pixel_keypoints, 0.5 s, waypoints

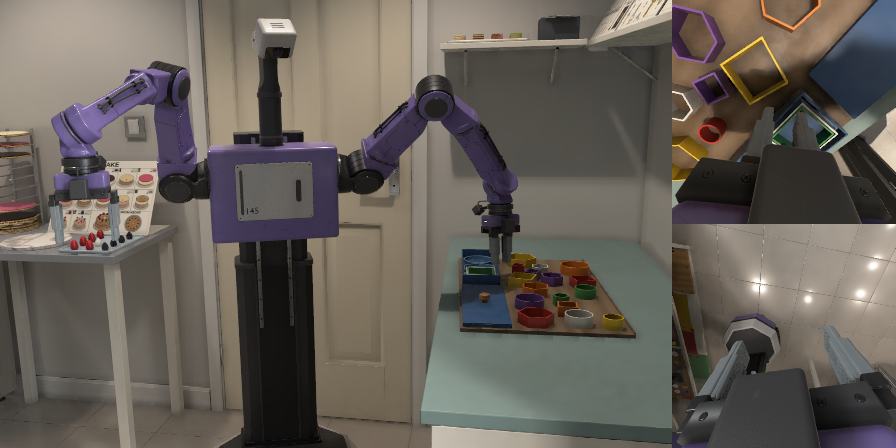R -486 21 1334, 2 98 20, -99 5 -14, 94. L 455 96 1882, 3 99 10, -93 7 -36, 26. Camera 1344, -2 -98 -20

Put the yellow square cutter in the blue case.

R247424500 L676487489671553488680549496
